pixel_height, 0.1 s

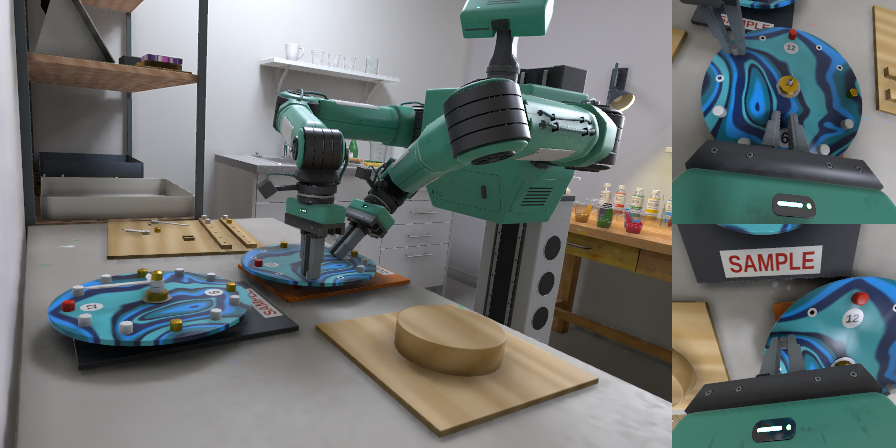R -26 240 780, 0 100 0, -65 0 76, 12. L 23 240 921, -60 72 -35, -51 0 86, 13. Base. Camera 292, 2 19 98, 100 -8 0

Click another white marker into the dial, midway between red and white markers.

R309268054500500500488 L337256040501500497500 B500500500
